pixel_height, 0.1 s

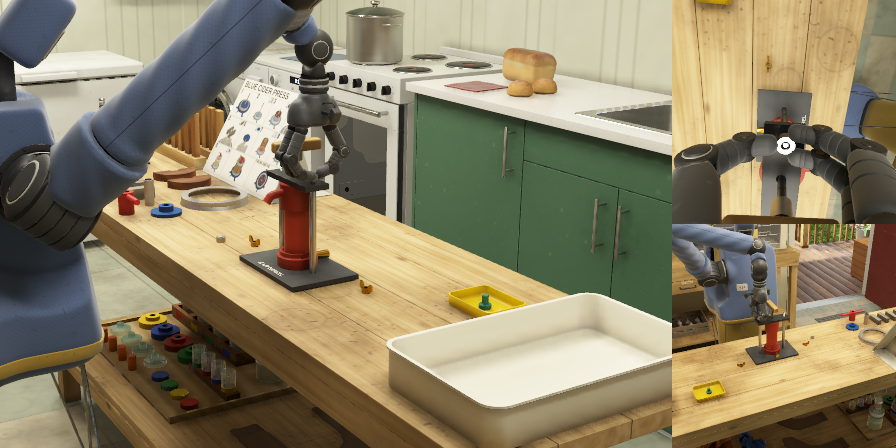R -44 524 2096, -1 100 -1, -85 -1 -53, 11, tips 0 -19 158, 15 14 160, -15 16 160. Camera 742, 0 28 96, 100 0 0

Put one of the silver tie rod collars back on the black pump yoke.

R312182209500500500489t500501499i500498499m500497498
